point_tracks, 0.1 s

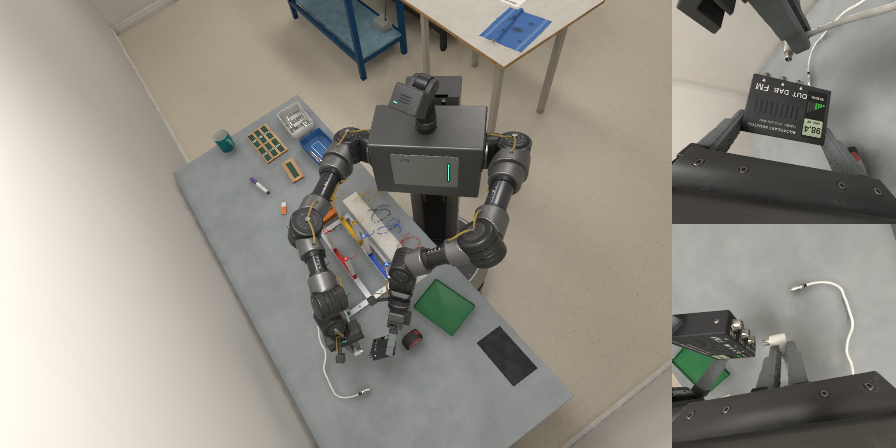R 58 392 1351, 37 58 72, -90 43 11, 10. L 171 375 1335, -16 97 18, 18 -15 97, 100. Base. Camera 2327, -21 -48 -85
0: (339.7, 331.5, 1.264)
1: (357.7, 344.6, 1.349)
2: (349.0, 348.4, 1.352)
10: (396.7, 306.9, 1.314)
11: (390.6, 335.0, 1.393)
12: (388.7, 351.2, 1.277)
base: (0.000, 0.000, 0.000)

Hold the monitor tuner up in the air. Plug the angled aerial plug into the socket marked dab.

0: (339.7, 331.4, 1.264)
1: (356.2, 345.2, 1.349)
2: (350.5, 347.7, 1.352)
10: (396.8, 306.7, 1.314)
11: (390.5, 335.6, 1.388)
12: (388.8, 350.3, 1.281)
